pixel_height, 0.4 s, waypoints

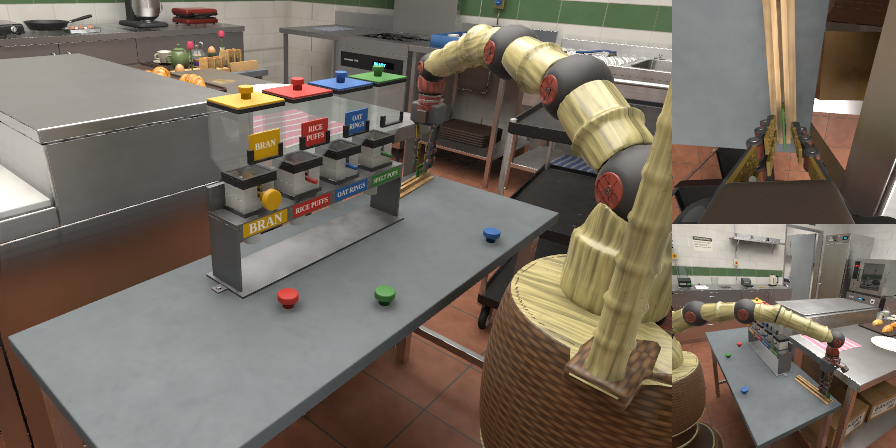R 280 504 1512, 0 100 -1, -81 0 58, 24. Base. Camera 566, 1 43 90, 100 -3 0

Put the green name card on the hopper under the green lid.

R422161061500499501476 B500500500
